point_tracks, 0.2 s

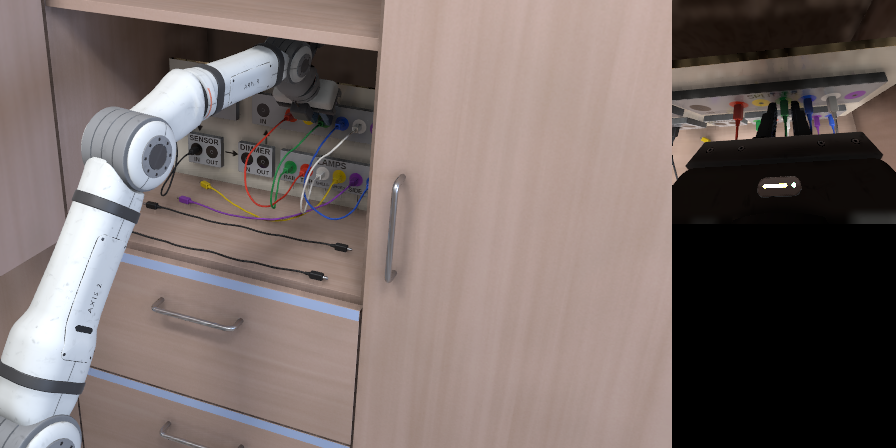R -29 -205 1499, 24 31 92, 93 20 -31, 20. Base. Camera 655, 5 -90 -43
0: (302.2, 86.7, 1.388)
1: (310.4, 114.4, 1.505)
2: (329.6, 117.7, 1.492)
base: (0.000, 0.000, 0.000)

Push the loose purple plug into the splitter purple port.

0: (299.0, 85.2, 1.375)
1: (308.3, 110.4, 1.493)
2: (327.6, 113.6, 1.481)
